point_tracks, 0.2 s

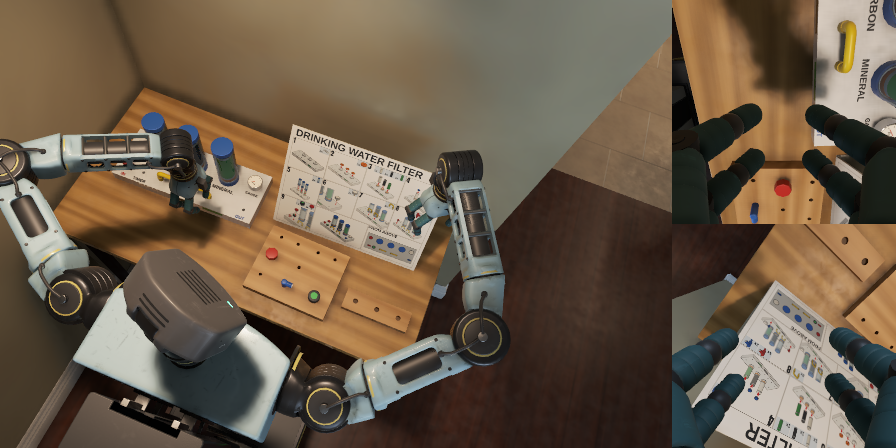R 212 -11 1139, -7 41 91, -95 26 -19, 60, tips 19 -38 131, 19 38 131, -19 38 131, -19 -38 131. L -347 -62 1246, -9 40 91, 39 -82 41, 28, tips 18 22 131, 19 -23 131, -19 -22 132, -19 22 131. Base. Camera 1322, 8 -41 -91
0: (444.1, 193.2, 1.030)
1: (446.0, 213.7, 1.147)
2: (413.4, 222.9, 1.132)
3: (0.019, -0.038, 0.131)
4: (0.019, 0.038, 0.131)
5: (-0.019, 0.038, 0.131)
6: (-0.019, -0.038, 0.131)
10: (184.2, 173.3, 1.137)
11: (198.0, 189.6, 1.256)
12: (188.0, 205.5, 1.236)
13: (0.018, 0.022, 0.131)
14: (0.019, -0.023, 0.131)
15: (-0.019, -0.022, 0.132)
16: (-0.019, 0.022, 0.131)
base: (0.000, 0.000, 0.000)

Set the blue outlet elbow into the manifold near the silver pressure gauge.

0: (444.2, 193.2, 1.030)
1: (446.0, 213.7, 1.147)
2: (413.5, 222.9, 1.132)
6: (-0.019, -0.039, 0.131)
10: (209.5, 191.7, 1.123)
11: (221.4, 207.0, 1.242)
12: (211.6, 223.2, 1.222)
14: (0.019, -0.022, 0.132)
15: (-0.019, -0.022, 0.131)
16: (-0.019, 0.022, 0.132)
base: (0.000, 0.000, -0.001)
